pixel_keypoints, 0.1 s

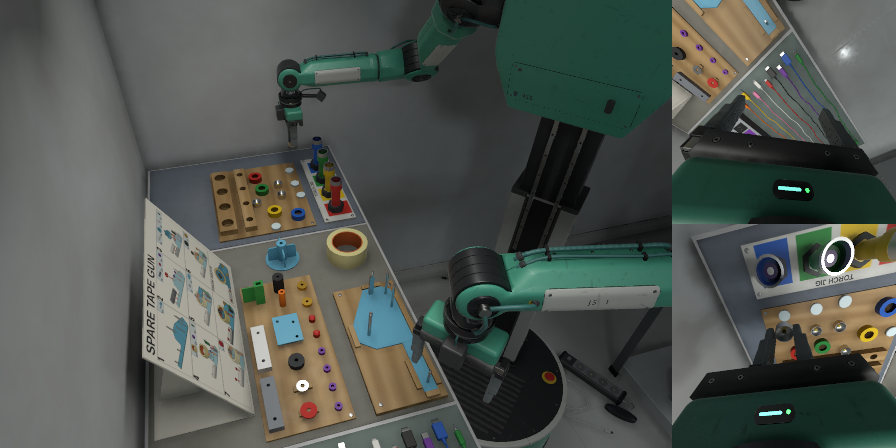R -135 -264 1528, -1 75 66, 27 64 -72, 26. L 181 232 764, 0 75 66, 83 37 -42, 110. Base. Camera 929, 1 -75 -66

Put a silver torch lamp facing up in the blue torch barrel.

R468308498469357496471365500 L628650500654753500577690500 B500500500
